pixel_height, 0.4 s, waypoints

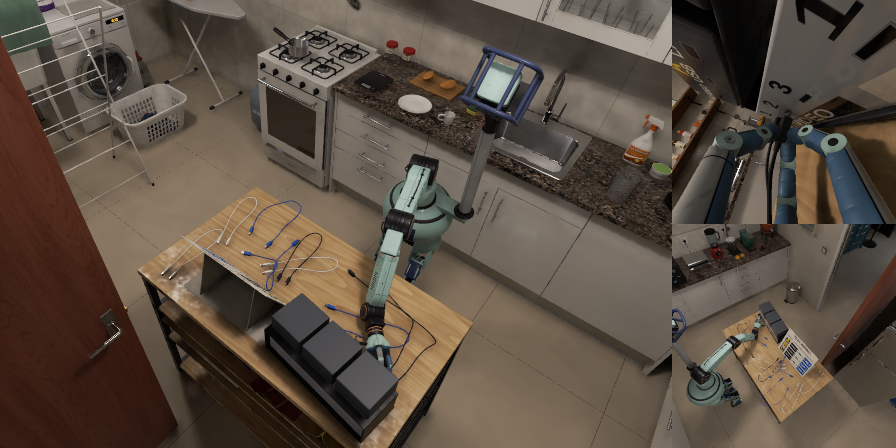R 252 1520 746, 9 2 -100, 11 99 3, 5, tips 0 -14 147, 7 6 144, -4 7 143. Base. Camera 1574, 4 72 69, 100 -6 0

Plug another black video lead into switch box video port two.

R381377054500500500511t500525485i477484480m520483483 B500500500
